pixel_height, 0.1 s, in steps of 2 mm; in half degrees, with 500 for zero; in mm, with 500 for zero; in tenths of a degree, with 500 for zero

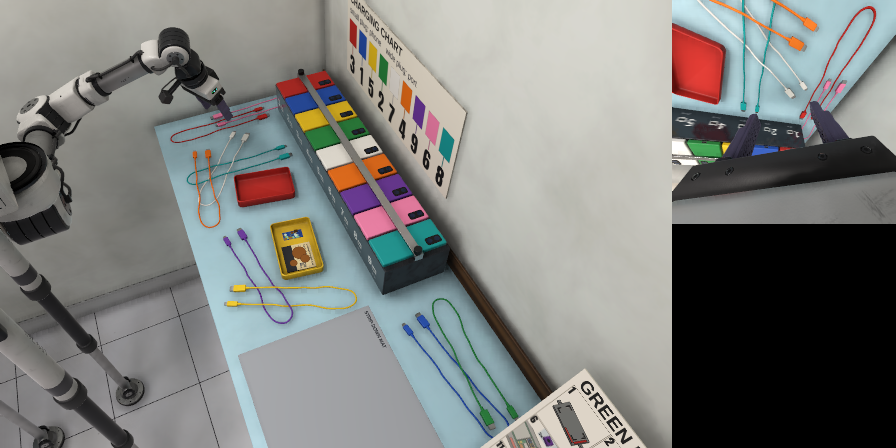R -313 839 1067, 21 95 24, -78 2 62, 70. Base. Camera 1799, 0 78 63, 100 1 0

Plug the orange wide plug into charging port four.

R213119464500470500460 B500500500
